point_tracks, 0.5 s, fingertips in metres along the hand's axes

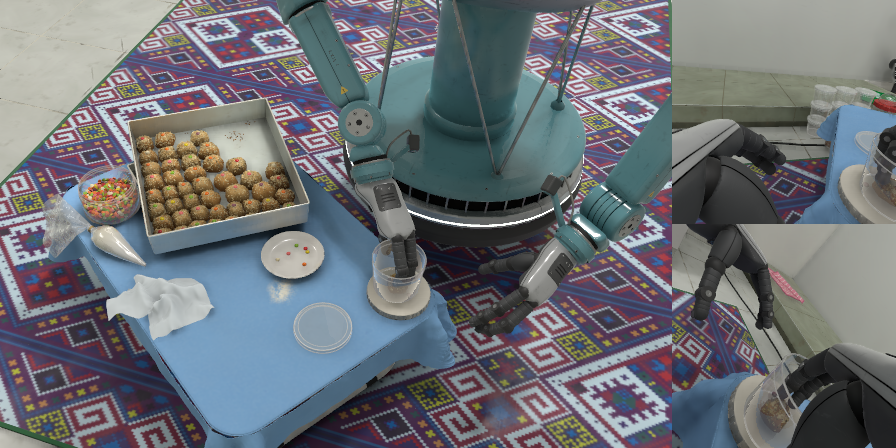R 92 61 1074, 3 79 61, 29 57 -76, 62, tips 15 8 124, 21 85 126, 4 85 125. L 222 107 1034, -74 32 59, 24 -69 68, 92, tips 15 7 124, 21 -100 125, 4 -100 125. Camera 851, 2 -70 -72
0: (395.1, 199.7, 1.001)
1: (384.6, 246.3, 1.105)
2: (403.2, 278.6, 1.043)
3 thumb: (0.015, 0.008, 0.124)
4 index: (0.021, 0.085, 0.126)
5 middle: (0.004, 0.085, 0.125)
10: (556.4, 271.7, 0.963)
11: (485.6, 266.4, 1.071)
12: (478.6, 323.2, 0.996)
13 thumb: (0.015, 0.007, 0.124)
14 index: (0.021, -0.100, 0.125)
15 middle: (0.004, -0.100, 0.125)

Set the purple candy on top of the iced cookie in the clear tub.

0: (394.1, 199.7, 1.003)
1: (383.7, 246.1, 1.107)
2: (402.3, 278.4, 1.044)
3 thumb: (0.016, 0.008, 0.124)
5 middle: (0.004, 0.085, 0.126)
10: (556.4, 271.6, 0.963)
11: (485.6, 266.4, 1.071)
12: (478.6, 323.1, 0.996)
